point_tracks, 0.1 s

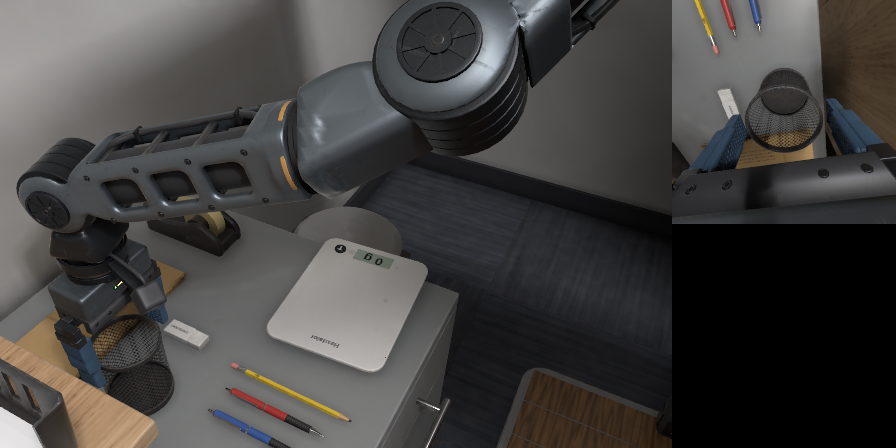R -245 136 709, 1 77 64, -48 56 -67, 94. Camera 651, 0 -77 -63
0: (97.8, 265.5, 0.632)
1: (157.3, 308.1, 0.748)
2: (87.4, 376.4, 0.671)

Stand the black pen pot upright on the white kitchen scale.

0: (101.8, 278.2, 0.644)
1: (159.9, 318.3, 0.759)
2: (91.4, 386.7, 0.682)
